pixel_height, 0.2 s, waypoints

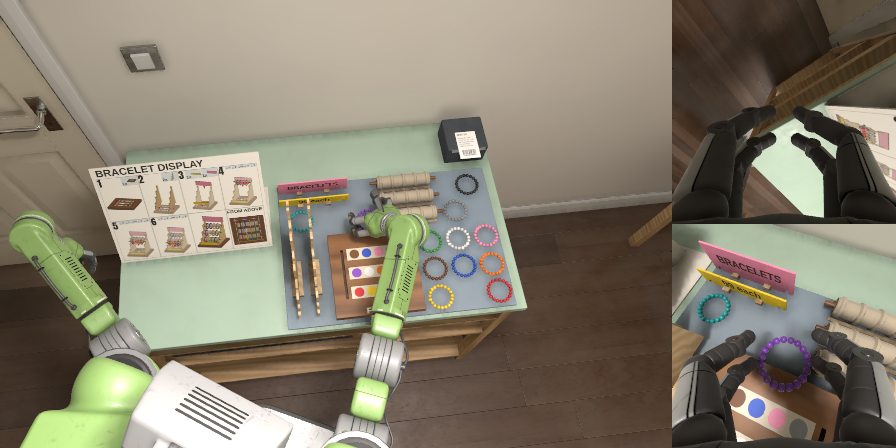R 95 1377 659, -33 78 54, 86 0 52, 62, tips 18 -39 147, 18 39 147, -18 41 147, -18 -41 147. L -637 1348 479, 0 100 0, 46 0 89, 18, tips 18 17 146, 18 -17 147, -18 -17 147, -18 17 147. Base. Camera 1474, 1 91 42, 100 -1 0

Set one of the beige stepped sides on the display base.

R400235107499493500501t500499500i500500500m500495499r500505499 L080272125500501501501t500500500i500500500m500500500r500500500 B500499500
